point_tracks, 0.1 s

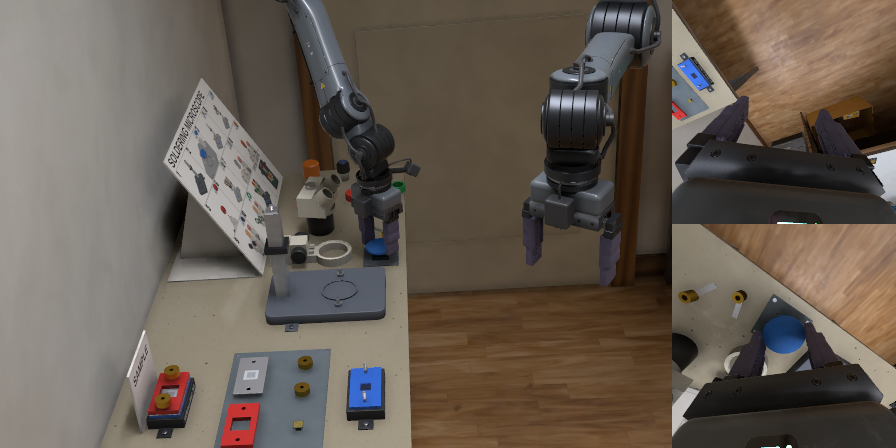R 87 35 1920, 10 87 49, 67 31 -68, 56. L 310 52 1291, 10 86 49, 79 23 -56, 94. Base. Camera 1027, -10 -86 -49
0: (374.1, 187.1, 1.861)
1: (365.8, 234.8, 1.945)
2: (392.6, 247.1, 1.894)
10: (571.0, 182.0, 1.231)
11: (610.0, 273.3, 1.259)
12: (530.0, 251.4, 1.323)
base: (0.000, 0.000, 0.000)

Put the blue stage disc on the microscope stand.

0: (365.7, 177.7, 1.828)
1: (359.2, 227.4, 1.910)
2: (382.9, 238.2, 1.865)
10: (570.2, 182.1, 1.232)
11: (609.2, 273.4, 1.259)
12: (529.3, 251.5, 1.323)
base: (0.000, 0.000, 0.001)
